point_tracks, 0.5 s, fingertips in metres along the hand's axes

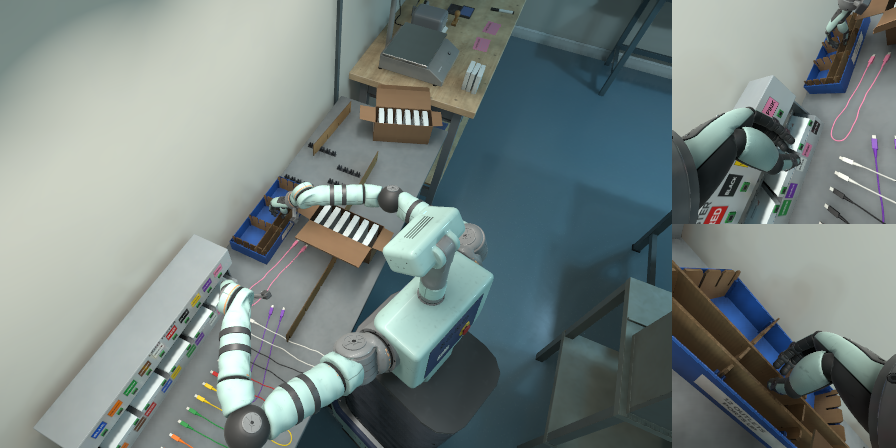R -212 -35 1590, -10 51 85, -90 -41 15, 13, tips 13 27 105, 20 52 105, 6 53 105. L -289 216 1219, -3 58 82, 57 68 -46, 13, tips 13 -27 105, 20 -53 105, 6 -53 106. Base. Camera 1348, 3 -58 -81
0: (277.4, 195.2, 1.487)
1: (282.0, 215.5, 1.587)
2: (274.2, 211.8, 1.592)
3 thumb: (0.013, 0.027, 0.105)
4 index: (0.020, 0.052, 0.105)
5 middle: (0.006, 0.053, 0.105)
10: (226.1, 278.9, 1.121)
11: (236.4, 303.2, 1.212)
12: (231.0, 294.2, 1.227)
13 thumb: (0.013, -0.027, 0.105)
14 index: (0.020, -0.053, 0.105)
15 middle: (0.006, -0.053, 0.106)
base: (0.000, 0.000, 0.000)

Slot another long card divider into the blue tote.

0: (289.0, 175.9, 1.445)
1: (293.0, 198.2, 1.545)
2: (285.0, 194.5, 1.550)
3 thumb: (0.013, 0.026, 0.105)
5 middle: (0.006, 0.053, 0.106)
10: (226.2, 278.8, 1.121)
11: (236.4, 303.2, 1.212)
12: (231.0, 294.2, 1.227)
13 thumb: (0.013, -0.026, 0.105)
